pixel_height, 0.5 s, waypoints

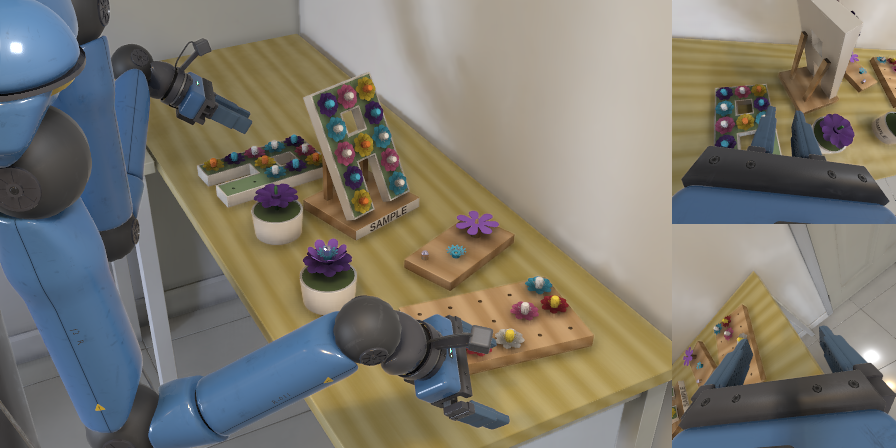R 177 793 825, 70 65 30, 5 38 -92, 94. L -189 753 1480, 80 57 16, 19 0 -98, 25. Base. Camera 922, -1 55 83, 100 2 0

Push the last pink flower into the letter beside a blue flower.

R487380129 L314143197500537500500 B500500500
